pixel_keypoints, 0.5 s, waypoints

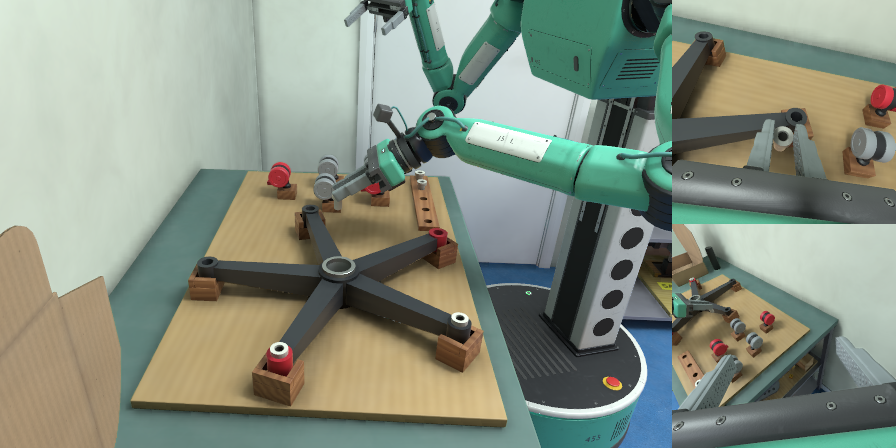R 78 -501 1325, -62 70 -35, -74 -38 55, 110. L 8 -62 977, -84 47 27, 2 -48 88, 22. Base. Camera 537, 1 -88 -48

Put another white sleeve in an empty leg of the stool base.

R557163500 L468416383408478348409486365 B500500500
